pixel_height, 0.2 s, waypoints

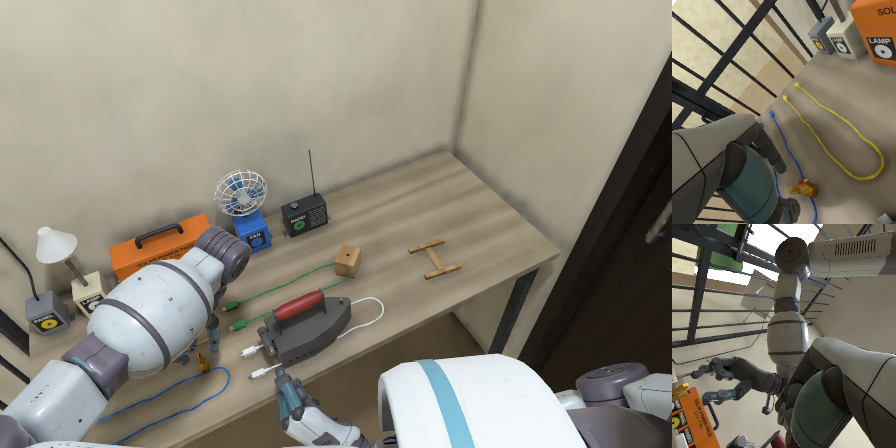R -147 814 379, -46 -3 89, -43 -87 -26, 0, tips 30 54 100, 26 60 154, 8 54 93. L -337 847 448, 10 97 -22, 92 -1 40, 23, tips 22 -28 153, 22 -88 155, 8 -54 93. Camera 927, -4 73 68, 100 6 0

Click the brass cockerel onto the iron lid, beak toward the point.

R283374112501501500500t500500500i500498500m500500501 L196351082500501500501t500500500i500500500m500500499
